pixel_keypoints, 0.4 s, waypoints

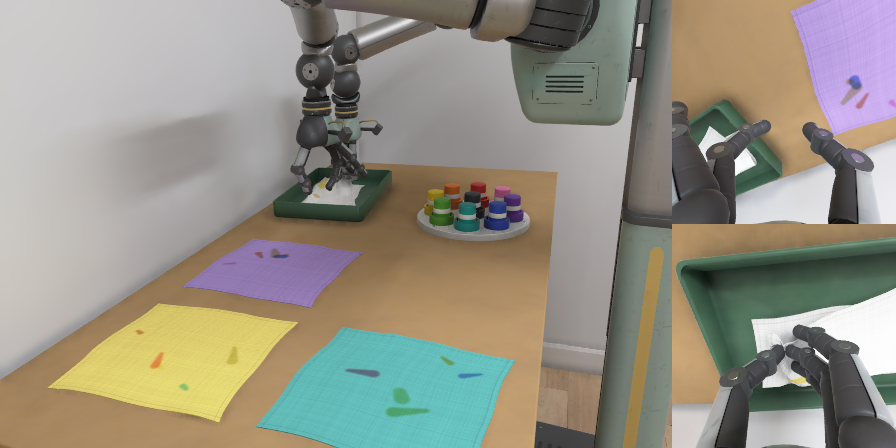R 34 -138 1587, 5 94 33, -30 33 -90, 0, tips 0 -7 145, 23 19 150, 0 8 147, -23 15 147. L -33 -82 1252, 3 95 32, -80 22 -56, 36, tips 0 31 145, 23 -101 130, 0 -23 146, -23 -103 129. Base. Camera 443, -4 -94 -33

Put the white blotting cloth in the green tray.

R510354500t500514493i500497498m500480490r500500501 L490353535485440532499433536t500496500i500498499m500498500r500500500 B500500500
